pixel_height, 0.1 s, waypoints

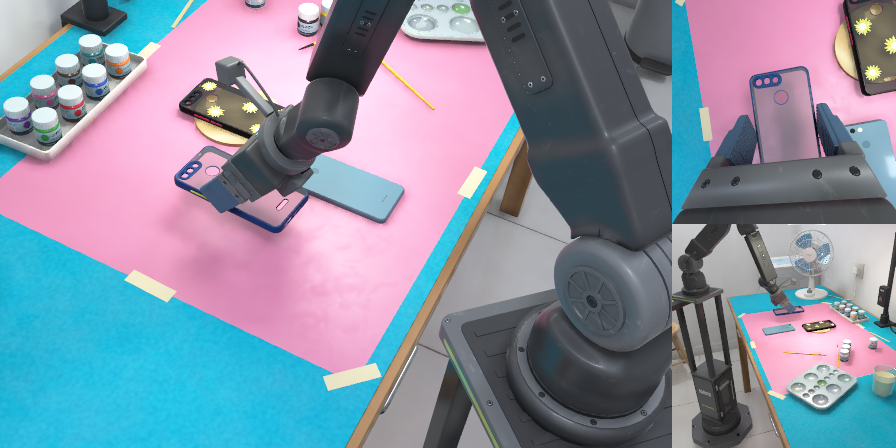R -70 702 713, -54 79 30, 50 0 87, 73. Camera 768, 5 74 67, 100 -7 0

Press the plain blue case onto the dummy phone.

R277164065500505500486
